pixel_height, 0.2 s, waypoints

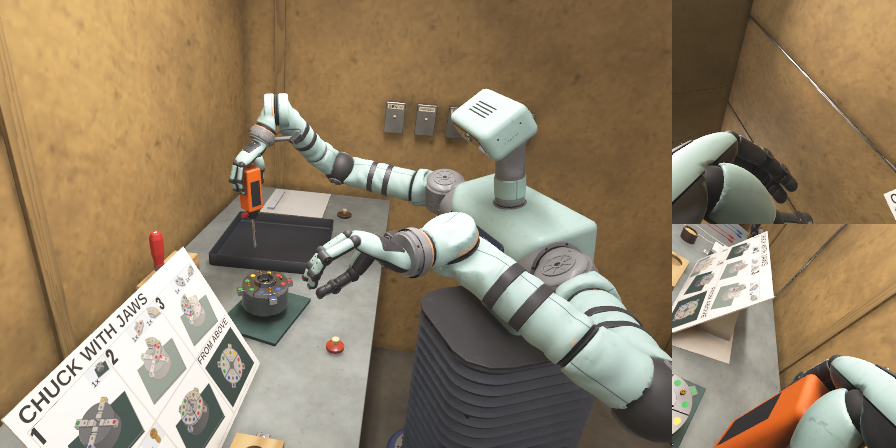R -190 377 1009, -1 100 -1, -69 -1 -73, 35, tips 14 8 105, 18 56 106, 4 56 106. L -5 293 466, -75 58 -33, 45 81 38, 20, tips 13 -23 105, 17 -56 105, 3 -55 105. Base. Camera 678, 2 41 91, 100 -6 0

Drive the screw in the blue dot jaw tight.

R252191307498499501485t504542487i498470486m500481491 L318282385500500500501t500500500 B500500500
